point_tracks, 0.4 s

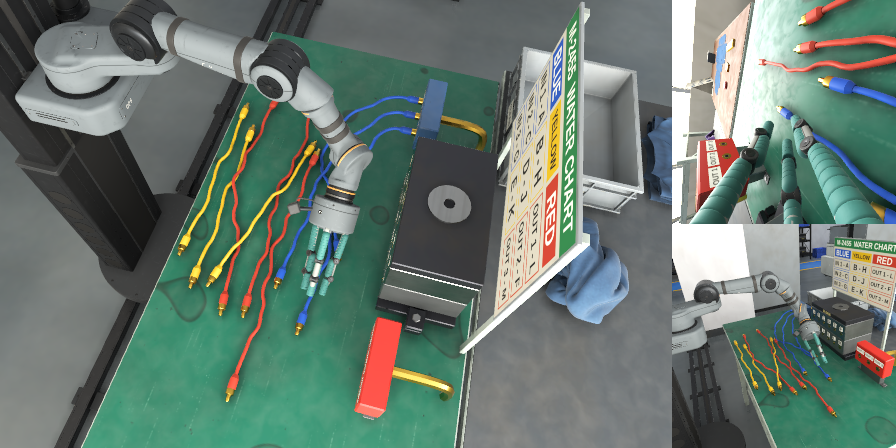R -50 139 1088, -28 95 12, -76 -29 58, 33. Base. Camera 1081, 6 -48 -88
0: (327.4, 234.1, 1.073)
1: (321.4, 290.6, 1.072)
2: (303.7, 281.7, 1.103)
base: (0.000, 0.000, 0.000)

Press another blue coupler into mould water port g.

0: (319.9, 254.7, 1.065)
1: (313.5, 311.6, 1.064)
2: (296.0, 301.9, 1.095)
